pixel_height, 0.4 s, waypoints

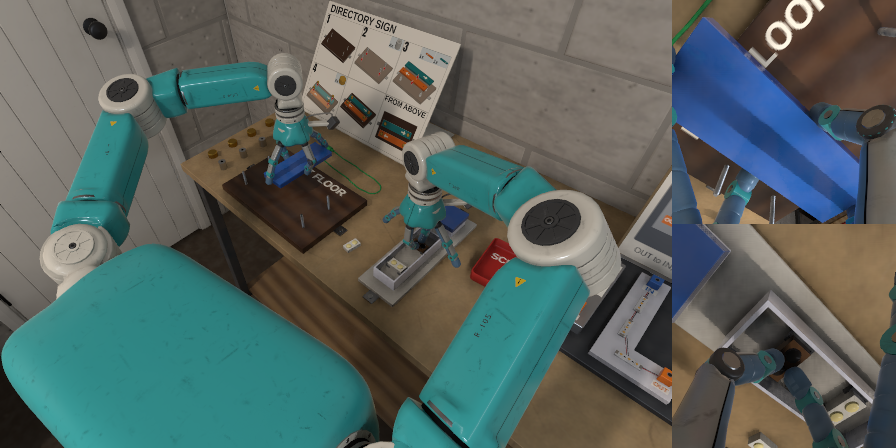R 131 663 562, 1 100 -1, -71 0 -70, 5, tips 0 -9 122, 88 0 115, 0 9 122, -85 0 117. L -121 619 768, -1 100 -1, 70 0 -71, 51, tips 0 32 123, 86 0 115, 0 -33 123, -82 0 118. Base. Camera 704, -4 73 68, 100 5 0

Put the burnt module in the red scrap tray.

R418239044500500500495t500517489i495500503m500475482r504500502 L297163085500500500485t500472487i494500503m500538479r504500502 B500500500
